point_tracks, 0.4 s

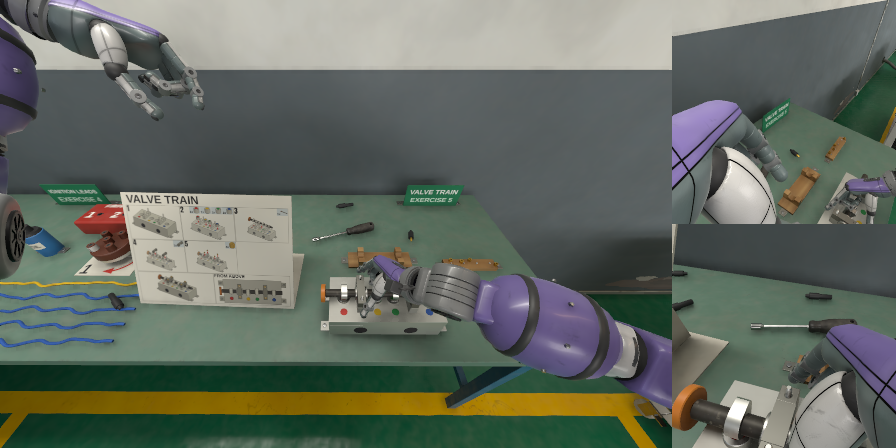R 61 150 521, -50 64 58, 0 -67 74, 68, tips 15 -11 123, 15 102 125, 6 43 74, -10 40 66. L -224 -168 314, 49 84 22, -64 52 -57, 25, tips 15 -19 125, 15 -75 125, 6 -43 74, -10 -40 66. Base. Head 0 42. Camera 575, 0 -74 -67
0: (395.4, 259.4, 0.452)
1: (363.2, 305.5, 0.489)
2: (359.7, 271.7, 0.554)
3: (0.015, -0.011, 0.123)
4: (0.015, 0.102, 0.125)
5: (0.006, 0.043, 0.074)
6: (-0.010, 0.040, 0.066)
10: (114.4, 13.0, 0.287)
11: (157.4, 106.9, 0.301)
12: (191.0, 100.0, 0.326)
13: (0.015, -0.019, 0.125)
14: (0.015, -0.075, 0.125)
15: (0.006, -0.043, 0.074)
16: (-0.010, -0.040, 0.066)
base: (0.000, 0.000, 0.000)
head: (-0.001, 0.739)

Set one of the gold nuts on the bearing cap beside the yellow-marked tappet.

0: (416.1, 239.8, 0.437)
1: (381.0, 282.4, 0.489)
2: (379.2, 259.2, 0.536)
3: (0.015, 0.009, 0.116)
4: (0.015, 0.090, 0.126)
5: (0.006, 0.044, 0.074)
10: (114.2, 12.9, 0.287)
11: (157.3, 106.8, 0.301)
12: (190.9, 99.9, 0.326)
15: (0.006, -0.043, 0.075)
head: (-0.002, 0.738)
